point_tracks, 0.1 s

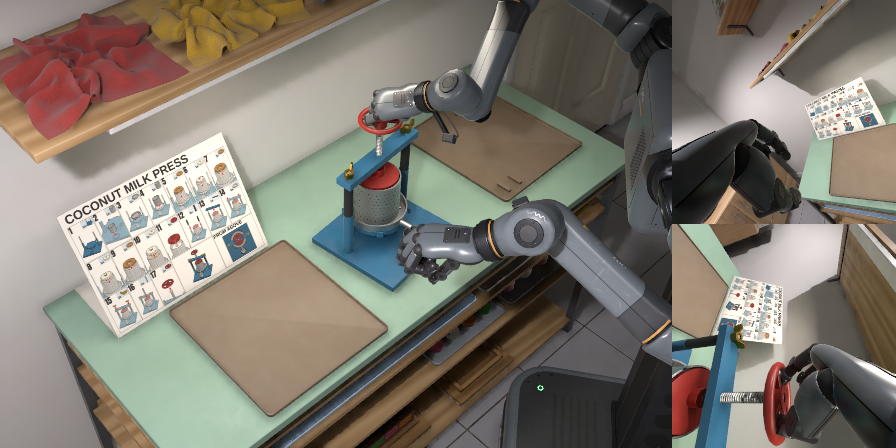R 97 -229 1798, -21 9 97, -98 -1 -21, 19, tips 9 21 122, 25 67 125, 6 45 64, -14 43 56. L 135 74 1352, -33 62 71, 92 38 10, 24, tips 17 -18 124, 26 -74 125, 6 -44 75, -13 -40 66. Base. Camera 2236, 0 -71 -70
0: (395.5, 104.9, 1.681)
1: (388.4, 117.6, 1.802)
2: (371.1, 117.0, 1.794)
3: (0.009, 0.021, 0.122)
4: (0.025, 0.067, 0.125)
5: (0.006, 0.045, 0.064)
6: (-0.014, 0.043, 0.056)
10: (449.2, 223.1, 1.267)
11: (430.0, 273.5, 1.355)
12: (405.5, 263.4, 1.350)
13: (0.017, -0.018, 0.124)
14: (0.026, -0.074, 0.125)
15: (0.006, -0.044, 0.075)
16: (-0.013, -0.040, 0.066)
base: (0.000, 0.000, 0.000)

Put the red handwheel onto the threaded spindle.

0: (393.8, 103.8, 1.680)
1: (388.7, 116.5, 1.801)
2: (369.8, 115.5, 1.793)
3: (0.009, 0.021, 0.123)
4: (0.025, 0.072, 0.125)
6: (-0.013, 0.043, 0.056)
10: (449.0, 222.9, 1.267)
11: (430.0, 273.4, 1.355)
12: (405.2, 263.2, 1.351)
14: (0.025, -0.073, 0.125)
